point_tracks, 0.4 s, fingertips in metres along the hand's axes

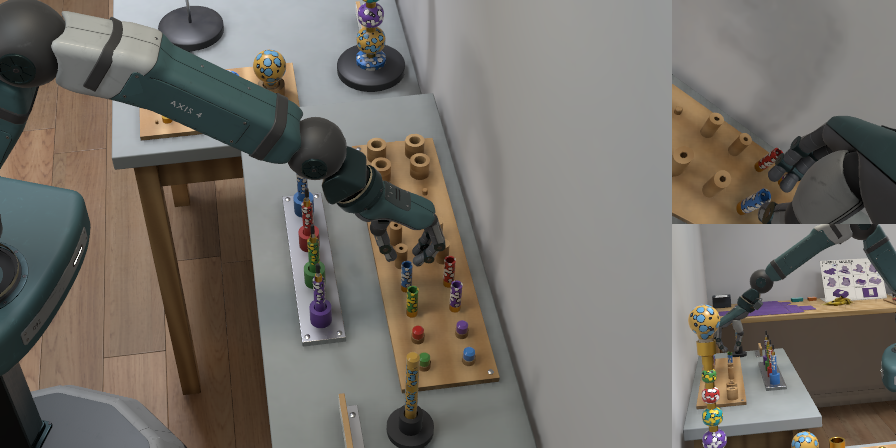R 93 39 1516, 2 68 73, 100 0 -3, 20, tips 15 29 124, 24 65 125, 6 65 125. Base. Camera 1210, -2 -68 -73
0: (406.0, 189.3, 1.428)
1: (388.8, 251.8, 1.517)
2: (418.7, 251.9, 1.515)
3 thumb: (0.015, 0.029, 0.124)
4 index: (0.024, 0.065, 0.125)
5 middle: (0.006, 0.065, 0.125)
base: (0.000, 0.000, 0.000)

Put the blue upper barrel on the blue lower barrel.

0: (406.8, 202.5, 1.448)
1: (390.1, 263.5, 1.536)
2: (419.5, 263.6, 1.535)
